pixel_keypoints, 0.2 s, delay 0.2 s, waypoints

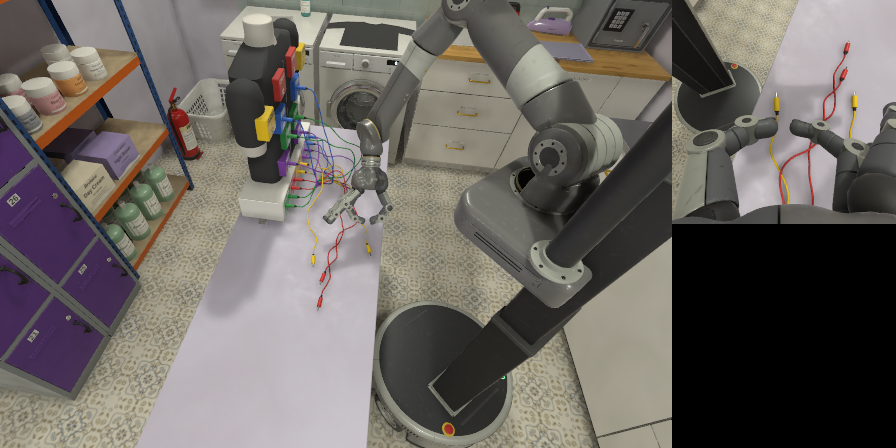R 98 -3 1061, -5 98 17, -98 -1 -21, 14, tips 0 -20 158, 30 124 157, 0 17 160, -30 125 157. Base. Camera 887, 3 -64 -76

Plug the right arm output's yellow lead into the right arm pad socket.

R530453513535508518522509514t500500500i500501500m500500500r500500501 B500500500
